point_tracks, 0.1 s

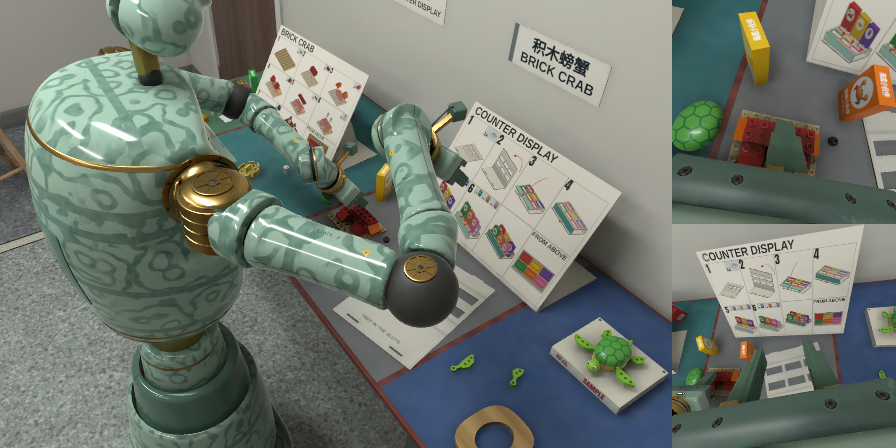R 211 -94 1063, 52 23 82, 67 49 -56, 44. L 64 -55 1416, 55 35 76, 53 56 -64, 0. Base. Camera 956, 0 -75 -66
0: (423.3, 150.5, 0.964)
1: (435.8, 164.6, 1.081)
2: (463.0, 180.0, 1.045)
10: (334.1, 180.8, 1.324)
11: (363.3, 202.9, 1.409)
12: (358.7, 198.6, 1.422)
base: (0.000, 0.000, 0.000)

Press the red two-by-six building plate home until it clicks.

0: (423.6, 150.7, 0.965)
1: (436.1, 164.8, 1.082)
2: (463.3, 180.1, 1.045)
10: (334.4, 180.9, 1.325)
11: (363.5, 203.0, 1.410)
12: (359.0, 198.7, 1.422)
